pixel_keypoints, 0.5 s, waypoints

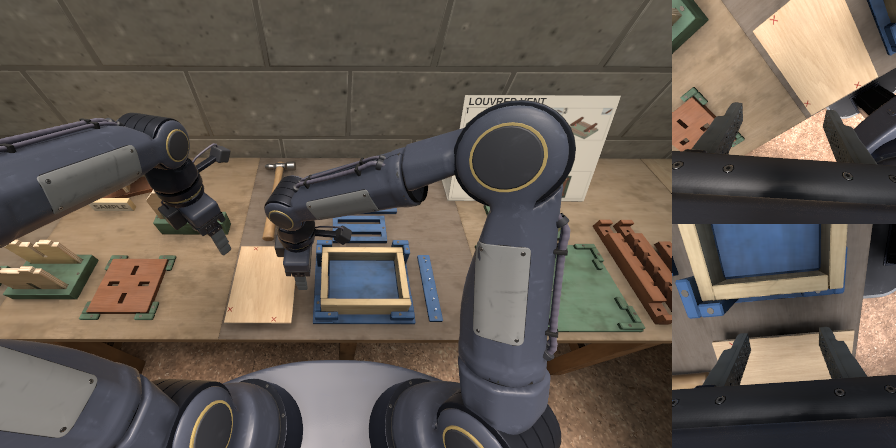R -72 101 659, 0 60 80, 0 80 -60, 68. L -246 23 579, 0 60 80, 77 51 -39, 80. Base. Head 0 53. Camera 700, 0 -60 -80

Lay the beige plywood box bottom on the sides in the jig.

R458527528465541529463600521 L351475547382560528369506549 B500500500
